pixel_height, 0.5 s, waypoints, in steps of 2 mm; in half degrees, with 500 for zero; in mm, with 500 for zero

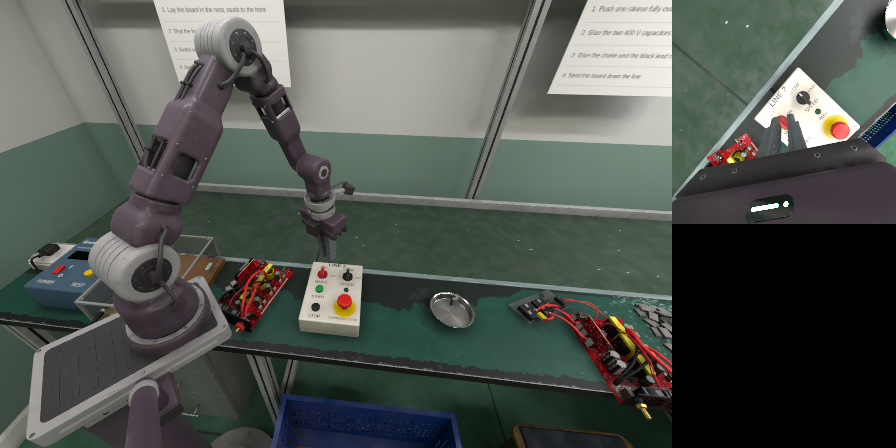R -20 507 533, 9 99 6, 74 -3 -67, 13. Camera 1400, 0 61 79, 100 0 0

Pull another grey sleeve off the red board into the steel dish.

R261246439493465509500
